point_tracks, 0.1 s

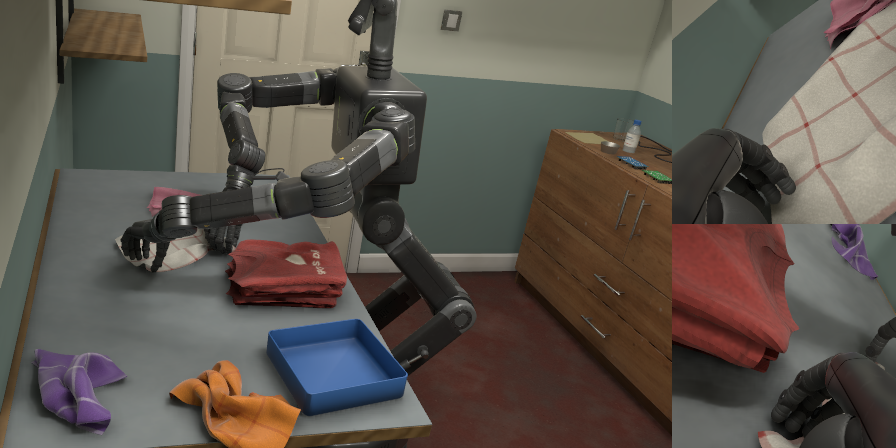R -256 53 1720, -13 91 39, -25 36 -90, 25, tips 15 27 124, 21 67 125, 4 67 125, -13 68 121, -28 70 109. L -419 81 1590, -27 81 52, 62 56 -55, 33, tips 15 -23 124, 21 -71 126, 4 -72 125, -12 -72 121, -27 -74 109. Base. Camera 784, 13 -91 -40
0: (233.2, 199.3, 1.672)
1: (233.1, 241.4, 1.740)
2: (226.0, 248.5, 1.699)
3: (0.015, 0.027, 0.124)
4: (0.021, 0.067, 0.125)
5: (0.004, 0.067, 0.125)
6: (-0.013, 0.068, 0.121)
7: (-0.028, 0.070, 0.109)
10: (155.5, 215.6, 1.527)
11: (153.8, 266.3, 1.575)
12: (142.6, 252.4, 1.605)
13: (0.015, -0.023, 0.124)
14: (0.021, -0.071, 0.126)
15: (0.004, -0.072, 0.125)
16: (-0.012, -0.072, 0.121)
17: (-0.027, -0.074, 0.109)
base: (0.000, 0.000, 0.000)

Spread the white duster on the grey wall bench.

0: (233.3, 199.3, 1.672)
1: (233.2, 241.4, 1.740)
2: (226.0, 248.6, 1.699)
4: (0.021, 0.068, 0.126)
5: (0.004, 0.068, 0.125)
6: (-0.013, 0.067, 0.121)
7: (-0.028, 0.069, 0.109)
10: (154.5, 215.2, 1.529)
11: (153.9, 266.4, 1.575)
12: (142.5, 252.8, 1.605)
14: (0.021, -0.071, 0.125)
